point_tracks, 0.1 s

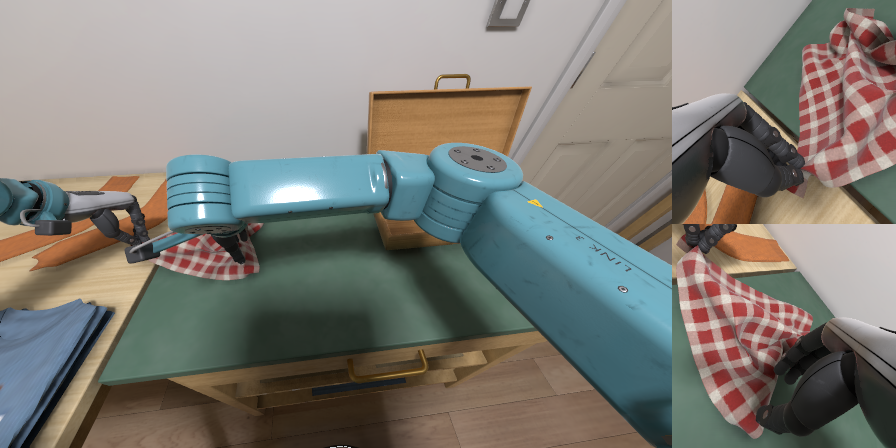R -188 45 433, -1 70 71, -38 -66 65, 38, tips 15 21 125, 21 73 125, 4 73 125. L -399 27 456, 0 71 71, -13 70 -70, 0, tips 14 -37 125, 23 -47 125, 5 -48 125. Base. Head -7 45. Camera 394, 0 -71 -70
0: (214.6, 197.5, 0.347)
1: (239.4, 257.6, 0.414)
2: (236.5, 235.8, 0.451)
3: (0.015, 0.021, 0.125)
4: (0.021, 0.073, 0.125)
5: (0.004, 0.073, 0.125)
10: (93.7, 187.9, 0.371)
11: (134.9, 239.9, 0.449)
12: (142.2, 232.6, 0.463)
13: (0.014, -0.037, 0.125)
14: (0.023, -0.047, 0.125)
15: (0.005, -0.048, 0.125)
base: (0.000, 0.000, 0.000)
head: (-0.122, 0.781)

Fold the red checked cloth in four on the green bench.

0: (215.6, 200.1, 0.352)
1: (240.0, 259.1, 0.419)
2: (237.1, 237.4, 0.456)
3: (0.015, 0.020, 0.125)
4: (0.022, 0.073, 0.125)
13: (0.017, -0.053, 0.119)
14: (0.020, -0.038, 0.121)
15: (0.005, -0.044, 0.123)
head: (-0.119, 0.780)
